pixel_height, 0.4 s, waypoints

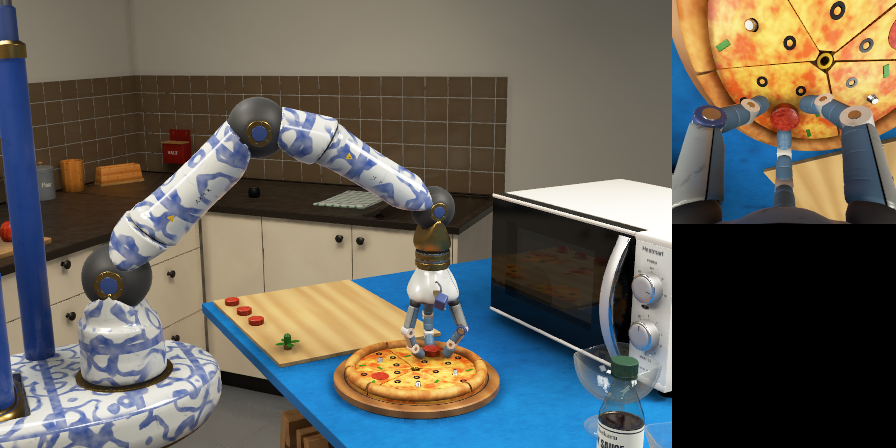R 159 537 1354, 1 100 1, -89 0 46, 38, tips 0 -27 147, 24 14 147, -23 14 147. Base. Camera 579, 0 22 97, 100 2 0

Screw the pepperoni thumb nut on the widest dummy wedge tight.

R430345042500500500491t500508500i496498500m500499500 B500500500
